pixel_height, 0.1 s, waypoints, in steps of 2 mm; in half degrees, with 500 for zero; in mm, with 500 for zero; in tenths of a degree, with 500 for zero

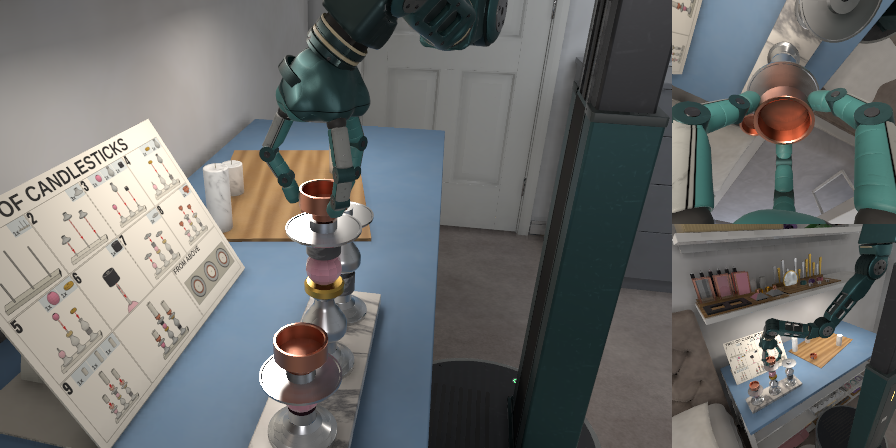R -12 257 592, 1 100 -1, 99 -1 -16, 52, tips 0 -34 152, 30 17 152, -30 17 152. Base. Camera 1285, 0 45 89, 100 -1 0

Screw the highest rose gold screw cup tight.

R322192515501556501485t500501500i498499500m502499500 B500500500
